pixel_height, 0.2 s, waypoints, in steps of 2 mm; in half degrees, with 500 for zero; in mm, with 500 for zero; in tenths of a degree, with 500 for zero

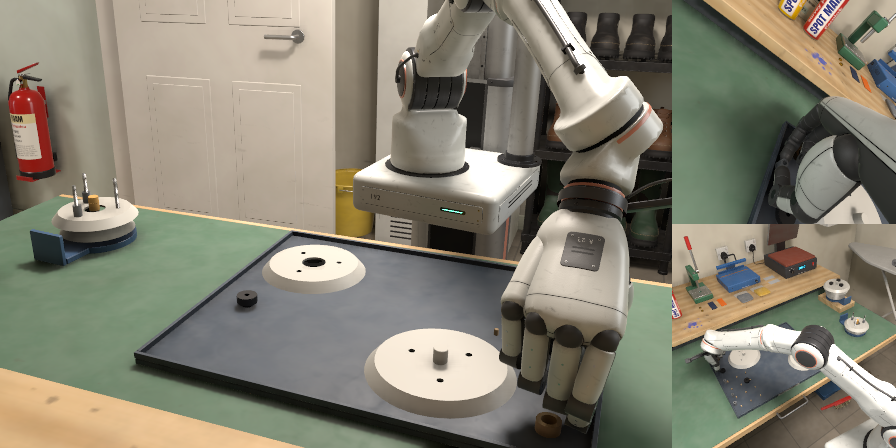R 238 427 579, 0 100 0, -43 0 -90, 0, tips 24 49 155, 26 80 158, 9 61 105, -14 57 93, -30 55 84. Base. Camera 1263, 0 36 93, 100 0 0

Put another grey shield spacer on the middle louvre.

R577412418500500500501t500501499i500497498m500500498r500501498l501500498
